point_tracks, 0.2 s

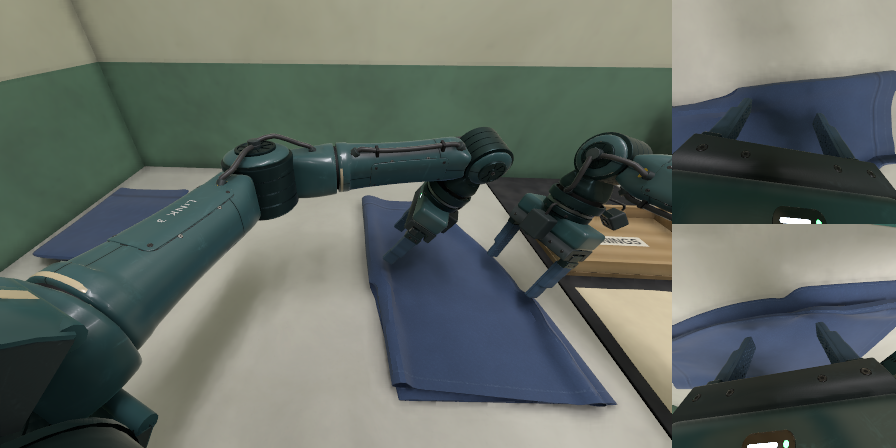R 308 78 492, -29 79 54, 24 61 -76, 85. L 114 30 537, -42 59 68, 36 -58 73, 86. Base. Head 26 37. Camera 1213, 0 -80 -60
0: (562.9, 211.9, 0.427)
1: (492.8, 247.8, 0.532)
2: (536.5, 292.3, 0.452)
10: (438.1, 197.0, 0.455)
11: (401.0, 222.4, 0.575)
12: (389.3, 257.6, 0.498)
base: (0.000, 0.000, 0.000)
head: (0.450, 0.648)

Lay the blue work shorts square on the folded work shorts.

0: (559.8, 211.5, 0.431)
1: (491.1, 245.9, 0.538)
2: (530.4, 291.2, 0.454)
10: (433.6, 199.1, 0.451)
11: (395.2, 226.6, 0.569)
12: (389.9, 265.4, 0.486)
head: (0.448, 0.650)
